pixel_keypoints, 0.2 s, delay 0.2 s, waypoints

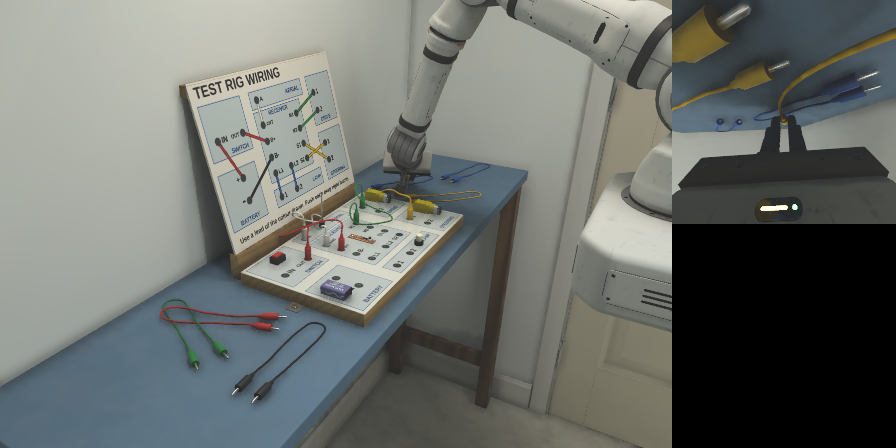R 182 -123 1428, 14 23 96, -98 -8 16, 11. Base. Camera 1346, 0 -90 -43

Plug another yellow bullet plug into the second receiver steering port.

R571378488576404489568404488 B501500500
